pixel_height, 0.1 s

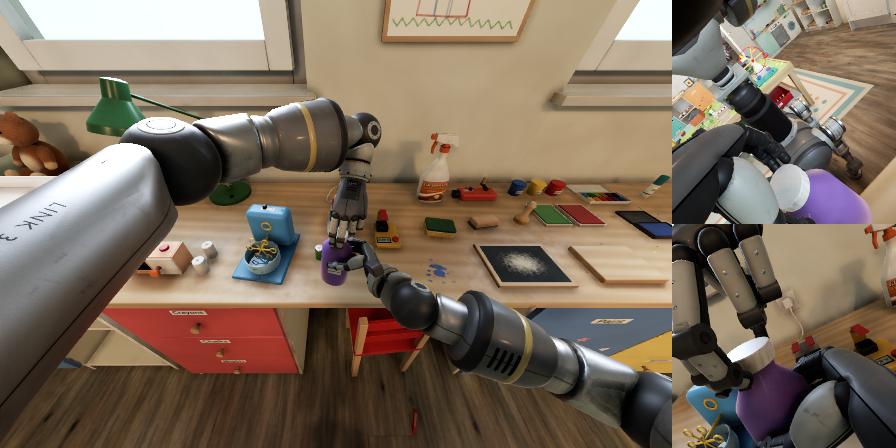R 1 394 330, -87 36 33, 35 1 94, 49, tips 12 9 105, 17 72 105, 3 71 105, -11 71 102, -23 73 92. L 6 331 335, -9 100 -3, 16 4 99, 53, tips 13 -7 104, 20 -73 105, 5 -72 105, -8 -34 54, -18 -33 49. Camera 551, 0 67 74, 100 0 0

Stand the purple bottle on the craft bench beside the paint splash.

R335253157500500500486t502538489i500478496m500488498r500495499l500500500 L339227234500500500499t500500500i500501500m500501500r500500501l500500501
